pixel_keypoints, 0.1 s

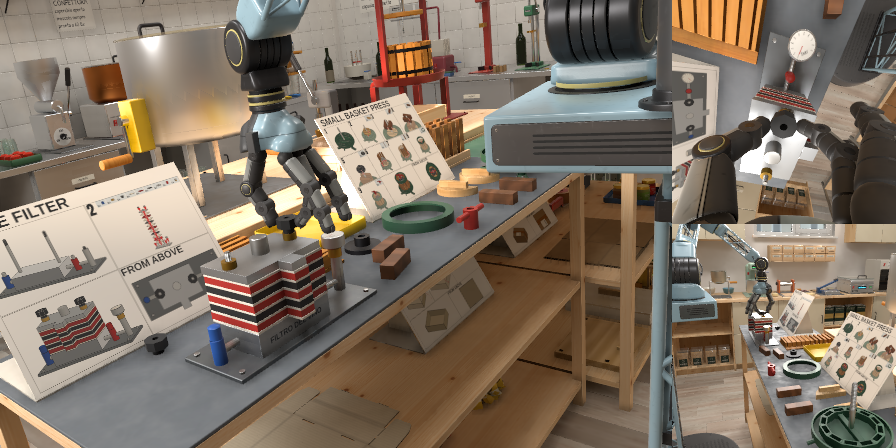R -84 -16 1017, 13 94 30, 88 3 -47, 34, tips 0 -30 176, 30 95 176, 0 27 178, -30 94 176. Base. Camera 472, -13 -94 -30

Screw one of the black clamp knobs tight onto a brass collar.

R438378499434483500464484498t500499499i500500500m500500499r500500500 B500500500
